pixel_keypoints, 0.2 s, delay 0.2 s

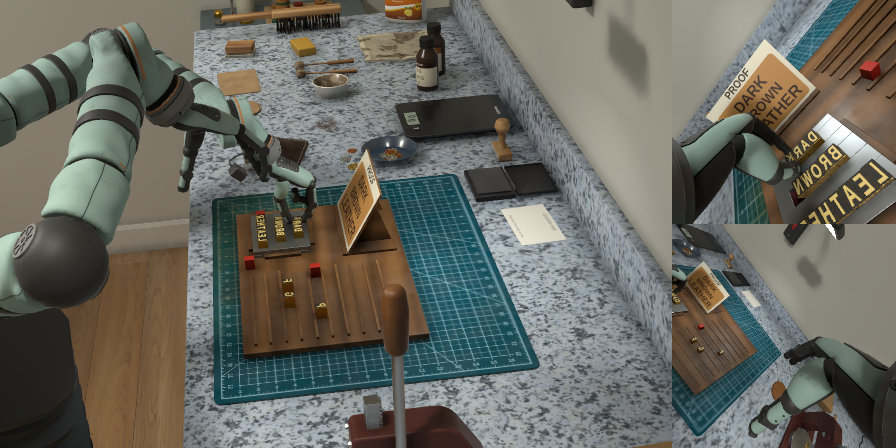R -141 -58 1399, 7 87 49, 96 -19 20, 81, tips 13 -10 103, 18 89 104, 3 90 105. L -65 -11 1886, 1 86 50, -99 6 -9, 4, tips 13 -27 104, 13 -50 105, 6 -38 53. Base. Camera 952, -6 -87 -49

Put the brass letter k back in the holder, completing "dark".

R375297500 L455396500455492500466490500t500497499i500503499m500500500 B500500500
